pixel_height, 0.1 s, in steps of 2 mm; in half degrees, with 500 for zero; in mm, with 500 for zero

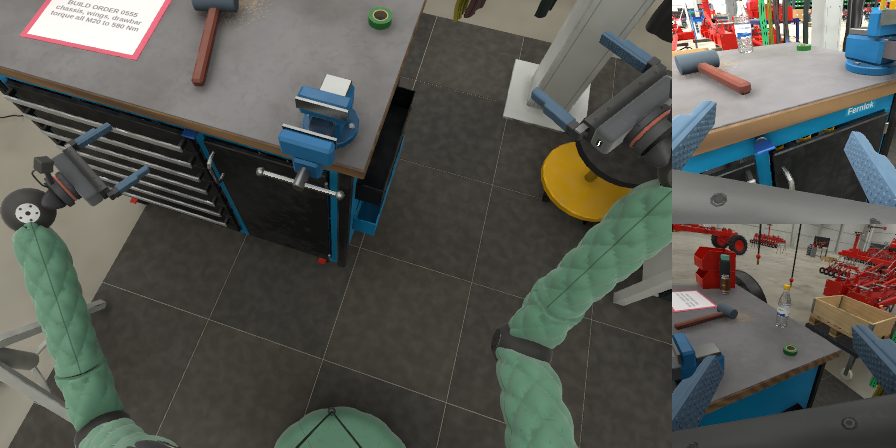R 345 475 452, -54 7 84, 77 -37 52, 110. L -442 753 498, 70 7 71, 67 27 -69, 110. Camera 1771, 0 92 40, 100 0 0

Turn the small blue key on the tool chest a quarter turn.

R580059657500500500500 L123149509500500500500
